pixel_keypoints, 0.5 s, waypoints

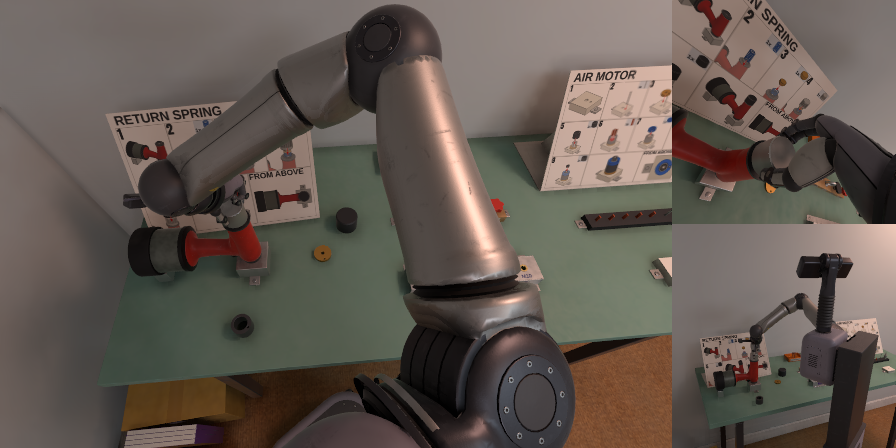R -193 -27 609, 0 56 83, 23 -81 54, 39, tips 13 13 105, 20 64 105, 5 65 105, -8 34 51. Base. Head -37 57. Camera 715, 0 -55 -84

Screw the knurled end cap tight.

R375408499383482519407472481t500500500i500500500m501500500r500500500 B500500500 E501500
